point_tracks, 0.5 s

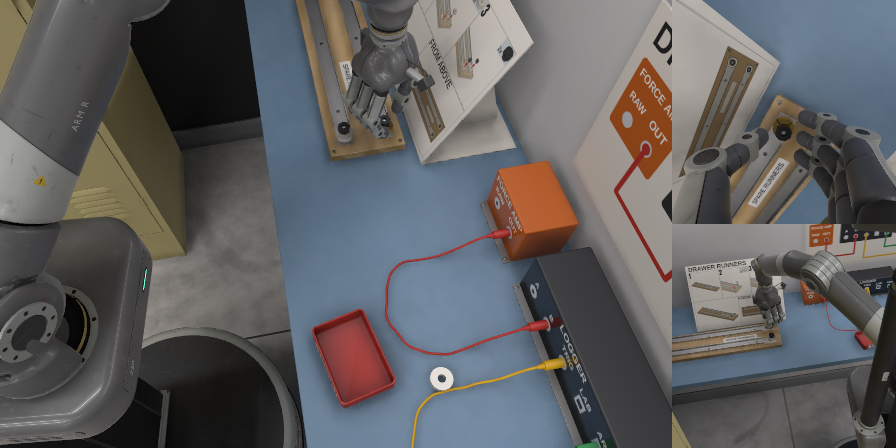R 93 -213 994, 5 52 86, -79 54 -28, 36, tips 0 -33 176, 30 27 178, 0 27 178, -30 26 178. Camera 820, -5 -51 -86
0: (386.1, 62.0, 0.892)
1: (395.0, 104.1, 1.002)
2: (372.3, 118.2, 0.986)
3: (0.000, -0.033, 0.176)
4: (0.030, 0.027, 0.178)
5: (0.000, 0.027, 0.178)
6: (-0.030, 0.026, 0.178)

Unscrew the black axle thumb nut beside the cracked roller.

0: (385.6, 69.2, 0.905)
1: (395.1, 111.8, 1.013)
2: (371.3, 122.1, 1.002)
3: (0.000, -0.029, 0.176)
4: (0.030, 0.027, 0.179)
6: (-0.030, 0.027, 0.178)
